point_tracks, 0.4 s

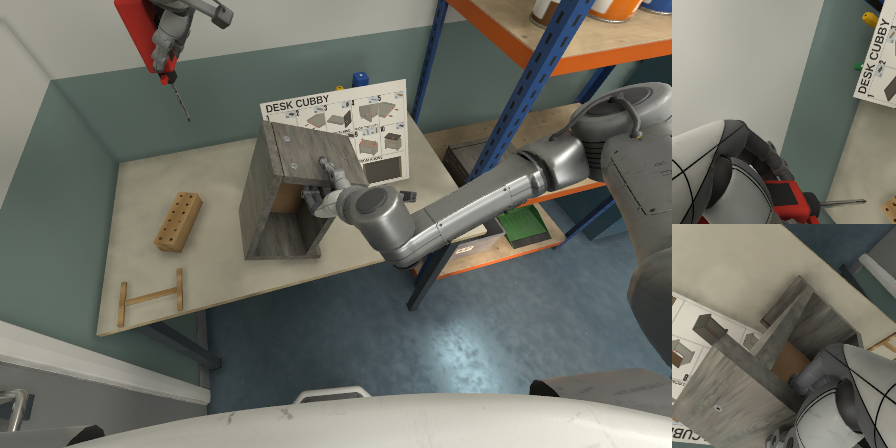R -32 -113 642, -34 -81 47, -40 58 71, 11, tips 16 34 134, 26 61 137, 7 62 135, -11 62 131. L -289 -284 526, -56 50 67, 1 80 -60, 36, tips 14 -24 134, 24 -77 136, 7 -76 135, -10 -74 132. Base. Head -5 56. Camera 1573, 0 -56 -83
0: (339.9, 214.5, 0.586)
1: (322.3, 162.9, 0.631)
2: (316.8, 173.5, 0.653)
3: (0.016, 0.034, 0.134)
4: (0.026, 0.061, 0.137)
5: (0.007, 0.062, 0.135)
6: (-0.011, 0.062, 0.131)
10: (180.4, -16.1, 0.446)
11: (159.1, 63.6, 0.509)
12: (169.6, 47.8, 0.543)
13: (0.014, -0.024, 0.134)
14: (0.024, -0.077, 0.136)
15: (0.007, -0.076, 0.135)
16: (-0.010, -0.074, 0.132)
base: (0.000, 0.000, 0.000)
head: (-0.089, 0.976)

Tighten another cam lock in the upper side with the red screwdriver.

0: (307.3, 218.6, 0.575)
1: (289.9, 168.7, 0.627)
2: (288.9, 175.7, 0.642)
3: (0.024, 0.090, 0.097)
4: (0.018, 0.024, 0.115)
5: (0.005, 0.044, 0.125)
6: (-0.011, 0.051, 0.126)
10: (179.9, -16.8, 0.445)
11: (160.2, 60.7, 0.513)
12: (167.8, 49.3, 0.537)
13: (0.029, -0.074, 0.110)
14: (0.022, -0.045, 0.124)
15: (0.007, -0.062, 0.131)
16: (-0.010, -0.065, 0.129)
